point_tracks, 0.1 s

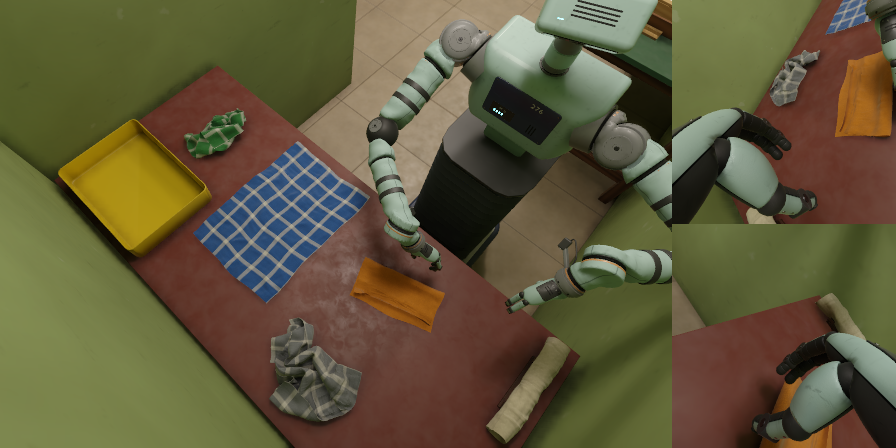R 258 108 1161, -1 40 92, 88 44 -18, 45, tips 12 11 104, 18 69 106, 3 68 106. L 440 182 939, -2 40 91, 91 -38 19, 46, tips 13 -10 105, 18 -69 105, 3 -68 105. Base. Camera 1178, 1 -40 -91
0: (432.3, 245.3, 1.051)
1: (412.6, 254.6, 1.167)
2: (433.0, 264.6, 1.155)
3: (0.012, 0.011, 0.104)
4: (0.018, 0.069, 0.106)
5: (0.003, 0.068, 0.106)
10: (545.3, 286.5, 0.829)
11: (531.0, 293.8, 0.945)
12: (508.3, 305.1, 0.933)
13: (0.013, -0.010, 0.105)
14: (0.018, -0.069, 0.105)
15: (0.003, -0.068, 0.105)
base: (0.000, 0.000, 0.000)

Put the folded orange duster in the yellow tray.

0: (435.1, 247.5, 1.051)
1: (414.9, 256.8, 1.167)
2: (435.6, 266.2, 1.156)
3: (0.012, 0.010, 0.104)
10: (545.2, 286.4, 0.829)
11: (530.8, 293.7, 0.945)
12: (508.2, 305.0, 0.933)
13: (0.013, -0.011, 0.105)
